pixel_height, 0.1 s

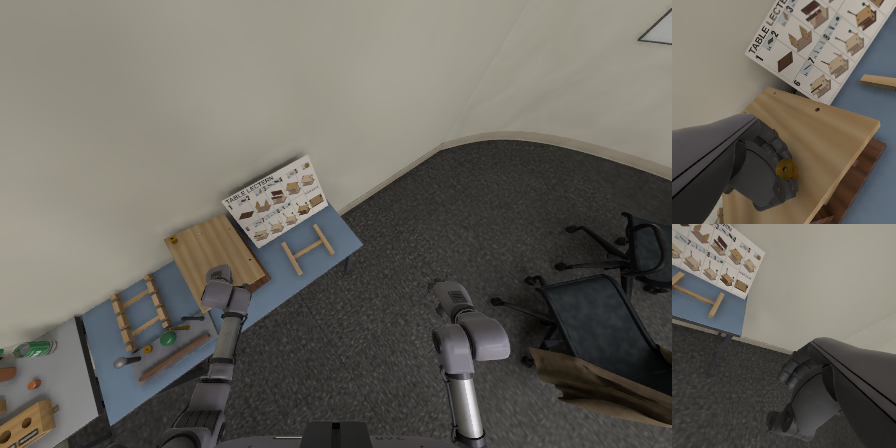R 305 721 54, 12 99 -6, -8 7 99, 40, tips 15 19 124, 23 74 125, 5 74 125, -11 40 66, -27 38 59. L -418 889 136, -20 97 -17, 38 -8 -92, 22, tips 15 -29 124, 22 -67 125, 5 -66 125, -12 -42 56, -28 -40 51. Base. Head 0 67. Camera 1074, 0 92 39, 100 0 0

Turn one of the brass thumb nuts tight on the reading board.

R435299354500500500501t500500500i500500500m500500500r500500500l500500500 L228281182493536493484t506456476i498523492m500522489r500500501l500500501 B500500500 E501500
